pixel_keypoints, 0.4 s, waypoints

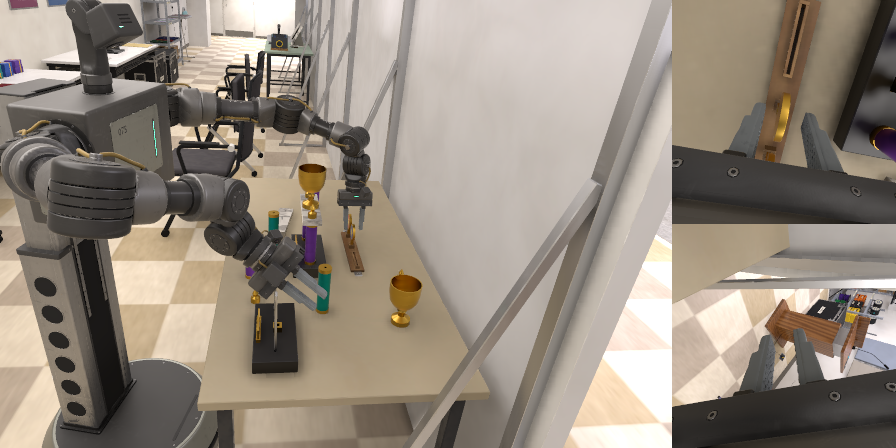R -39 143 889, 76 63 14, 65 -74 -19, 22. L 58 7 1545, -4 97 25, -99 -1 -14, 40. Base. Camera 786, 7 -89 -45

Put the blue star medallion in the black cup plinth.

R431551500 L518457503507509503525510503 B499500500
